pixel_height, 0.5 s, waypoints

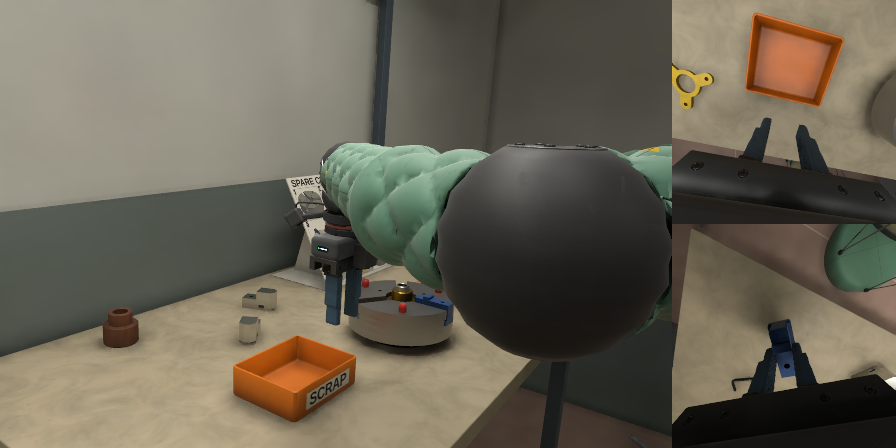R 556 357 1359, 0 100 0, 4 0 -100, 23. L 23 299 783, 0 100 0, 58 0 81, 36. Base. Camera 451, 1 21 98, 100 -5 0

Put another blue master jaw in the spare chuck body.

R505257104500562500477 L341311151 B500500500
